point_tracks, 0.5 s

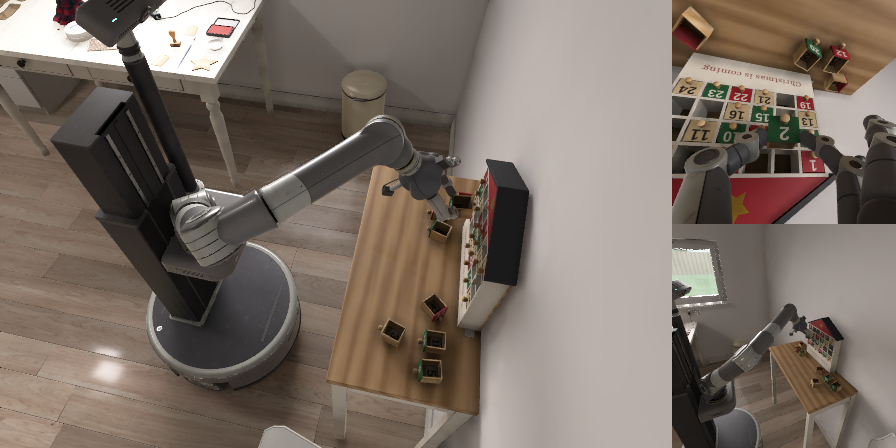R 279 -56 1040, 67 41 62, 1 -84 55, 40, tips 0 -33 176, 30 108 170, 0 31 178, -30 109 170. Base. Camera 1050, -1 -58 -81
0: (423.4, 176.0, 0.966)
1: (451.9, 210.1, 1.024)
2: (448.5, 189.9, 1.057)
3: (0.000, -0.033, 0.176)
4: (0.030, 0.108, 0.170)
5: (0.000, 0.031, 0.178)
6: (-0.030, 0.109, 0.170)
base: (0.000, 0.000, 0.000)

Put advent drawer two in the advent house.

0: (433.6, 160.2, 0.949)
1: (462.2, 192.6, 1.010)
2: (459.0, 177.6, 1.035)
3: (0.000, -0.028, 0.175)
5: (0.000, 0.024, 0.177)
6: (-0.030, 0.115, 0.165)
